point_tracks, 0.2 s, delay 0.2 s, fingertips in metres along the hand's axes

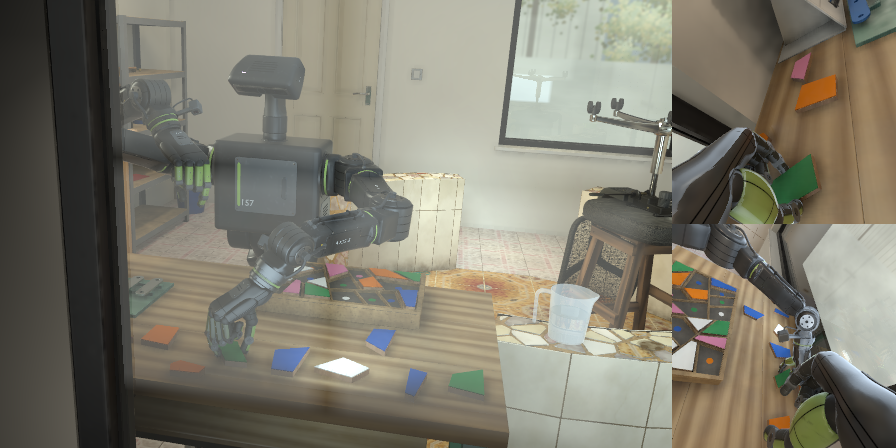R -291 -53 1277, -5 96 27, 79 20 -57, 24, tips 16 20 125, 15 73 126, 7 43 74, -10 41 66, -22 39 59. L -191 226 1149, -5 96 27, 93 -6 37, 19, tips 15 -22 124, 16 -69 125, 6 -44 71, -10 -40 63, -21 -39 57. Base. Camera 559, 5 -96 -28
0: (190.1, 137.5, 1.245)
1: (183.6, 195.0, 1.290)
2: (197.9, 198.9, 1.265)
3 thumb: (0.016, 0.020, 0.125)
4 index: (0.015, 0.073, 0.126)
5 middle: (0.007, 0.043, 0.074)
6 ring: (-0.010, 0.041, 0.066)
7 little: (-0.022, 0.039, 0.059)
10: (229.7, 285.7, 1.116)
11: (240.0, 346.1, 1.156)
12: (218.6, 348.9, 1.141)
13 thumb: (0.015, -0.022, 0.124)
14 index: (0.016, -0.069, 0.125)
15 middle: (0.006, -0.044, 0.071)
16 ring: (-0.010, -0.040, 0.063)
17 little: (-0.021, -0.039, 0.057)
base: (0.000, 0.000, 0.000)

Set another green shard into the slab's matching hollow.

0: (189.9, 137.6, 1.245)
1: (183.4, 195.0, 1.290)
2: (197.7, 198.9, 1.265)
5 middle: (0.007, 0.044, 0.074)
7 little: (-0.022, 0.039, 0.060)
10: (245.8, 264.5, 1.126)
11: (251.7, 325.7, 1.163)
12: (238.4, 327.2, 1.154)
13 thumb: (0.016, -0.033, 0.122)
14 index: (0.016, -0.057, 0.123)
15 middle: (0.007, -0.044, 0.067)
16 ring: (-0.010, -0.040, 0.060)
17 little: (-0.021, -0.040, 0.054)
